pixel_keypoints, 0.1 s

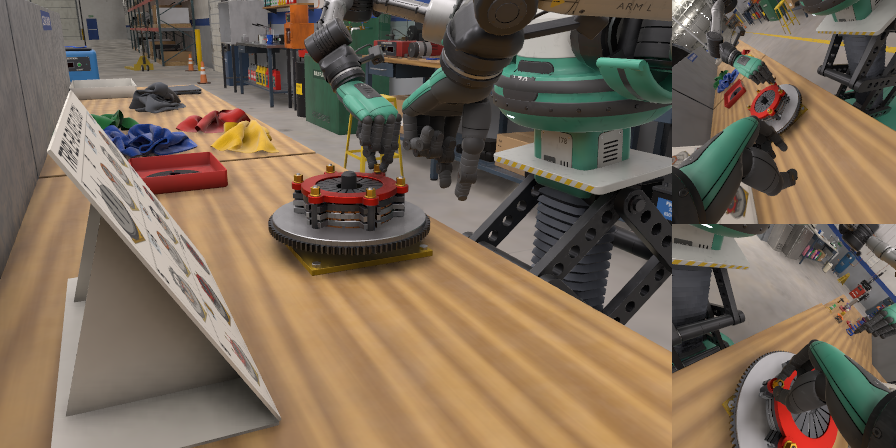R 72 -104 975, 1 94 33, 69 23 -68, 1, tips 15 34 124, 16 57 126, 7 44 63, -10 43 56, -22 42 50. L 131 -47 642, 1 95 33, 22 32 -92, 18, tips 15 -24 124, 15 -70 125, 6 -43 74, -10 -40 66, -22 -39 60. Base. Camera 342, -1 -95 -32

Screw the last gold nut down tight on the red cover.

R541298500539405499543408500t501513496i503484494m500500501r500500500l501500501 L621271500623444497608429503t500500500i500501500m500500500r500500499l500500500 B500500500
